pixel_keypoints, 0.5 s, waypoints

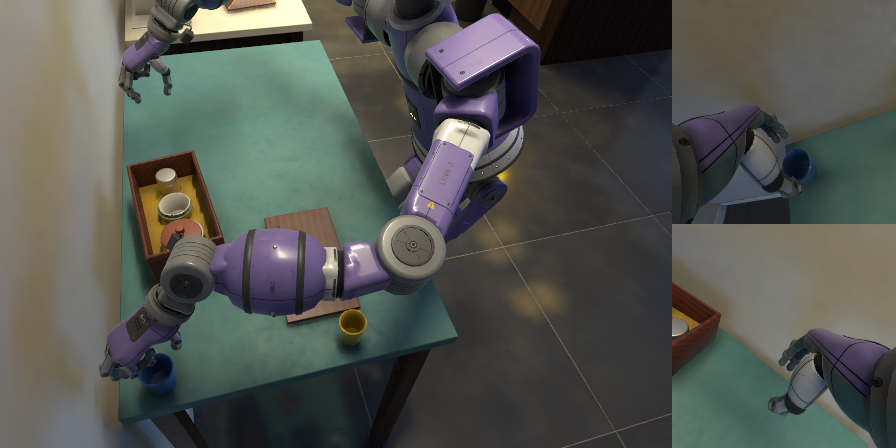R -429 -305 1085, -4 63 78, -93 26 -26, 51, tips 15 13 124, 24 80 125, 6 80 125, -10 40 66. L -297 210 742, -5 62 78, 86 -38 35, 67, tips 15 -5 124, 24 -88 125, 7 -88 125, -10 -40 66. Base. Camera 820, 4 -63 -77

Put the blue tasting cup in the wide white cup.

R301233500331299499302308501t500500500i500499500m500500500r500500499 L293652511343683511286725507t500500500i500500500m500500500r500500499 B500500500
